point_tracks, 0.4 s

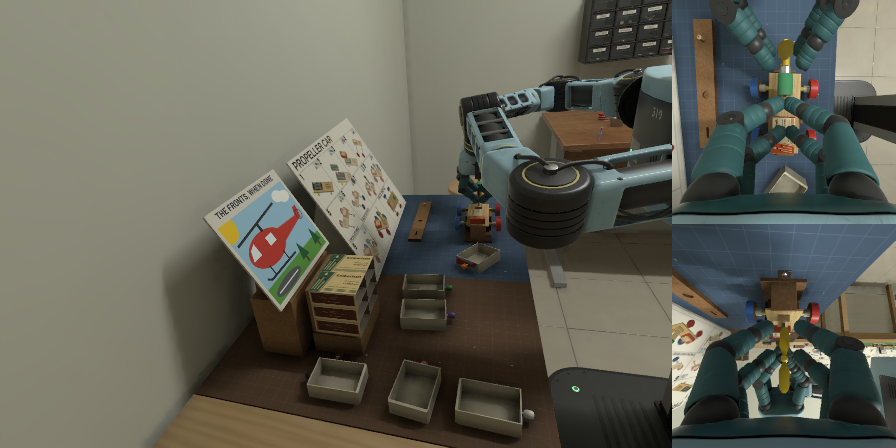R 357 -97 967, -11 91 -39, 95 -1 -30, 19, tips 19 -18 131, 19 18 131, -19 18 131, -19 -18 131. L 331 -73 898, 26 63 73, 94 2 -35, 0, tips 18 7 130, 19 -6 130, -19 -4 131, -19 9 131. Base. Camera 450, -14 -90 -41
0: (476.2, 144.4, 1.014)
1: (469.3, 184.7, 0.973)
2: (486.0, 184.1, 0.961)
3: (0.019, -0.018, 0.131)
4: (0.019, 0.018, 0.131)
5: (-0.019, 0.018, 0.131)
6: (-0.019, -0.018, 0.131)
10: (478.0, 152.0, 0.810)
11: (482.0, 191.5, 0.894)
12: (472.8, 191.7, 0.901)
13: (0.018, 0.007, 0.130)
14: (0.019, -0.006, 0.130)
15: (-0.019, -0.004, 0.131)
16: (-0.019, 0.009, 0.131)
base: (0.000, 0.000, 0.000)

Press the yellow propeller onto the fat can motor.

0: (477.4, 121.5, 1.021)
1: (468.0, 160.6, 0.981)
2: (489.8, 159.5, 0.966)
3: (0.019, -0.025, 0.131)
4: (0.019, 0.025, 0.131)
5: (-0.019, 0.025, 0.131)
6: (-0.019, -0.025, 0.131)
10: (481.8, 146.6, 0.761)
11: (485.6, 189.0, 0.845)
12: (475.9, 189.2, 0.851)
13: (0.018, 0.008, 0.130)
15: (-0.019, -0.005, 0.129)
16: (-0.019, 0.008, 0.130)
